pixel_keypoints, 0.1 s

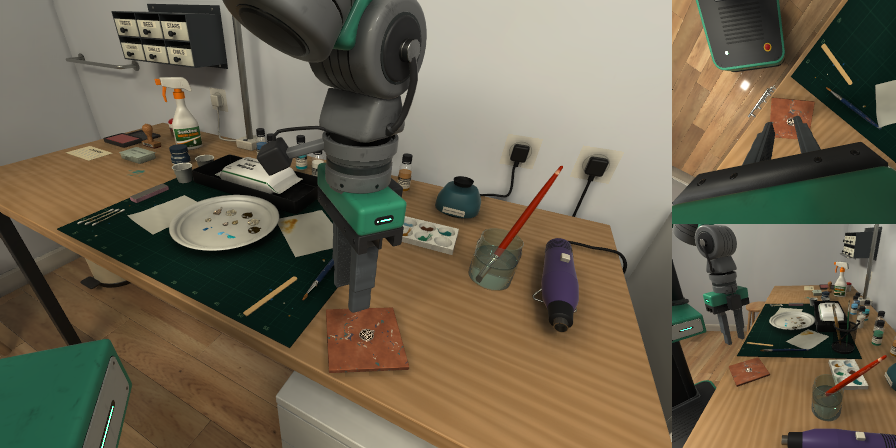R 19 78 409, -2 84 54, -38 -50 78, 34. Camera 405, 2 -85 -53

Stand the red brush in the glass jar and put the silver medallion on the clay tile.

R518461495522614494505571495
